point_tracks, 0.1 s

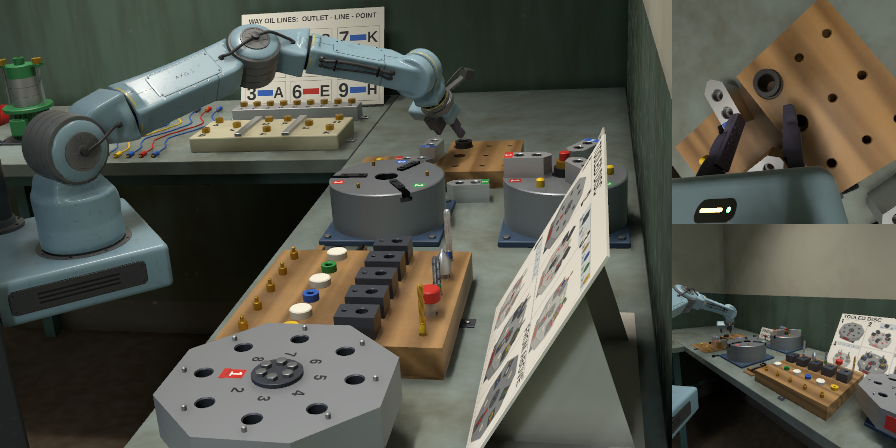R 257 -195 2032, 50 53 68, 72 18 -67, 47. Base. Camera 622, -9 -93 -35
0: (431.9, 95.5, 1.949)
1: (444.0, 128.7, 2.054)
2: (469.6, 132.4, 2.009)
base: (0.000, 0.000, 0.000)

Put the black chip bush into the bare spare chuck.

0: (433.4, 95.5, 1.961)
1: (445.9, 128.0, 2.065)
2: (471.3, 131.6, 2.021)
